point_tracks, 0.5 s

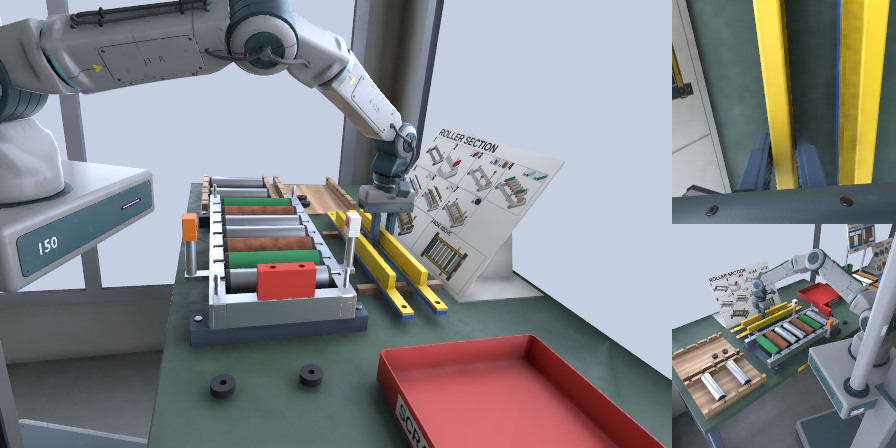R 99 36 915, -9 93 36, -96 2 -28, 20. Base. Camera 367, 9 -93 -34
0: (387.0, 187.3, 0.872)
1: (388.0, 239.2, 0.920)
2: (371.4, 239.7, 0.909)
base: (0.000, 0.000, 0.000)

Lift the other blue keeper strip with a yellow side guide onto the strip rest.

0: (386.8, 189.2, 0.874)
1: (391.0, 240.8, 0.924)
2: (368.1, 241.5, 0.909)
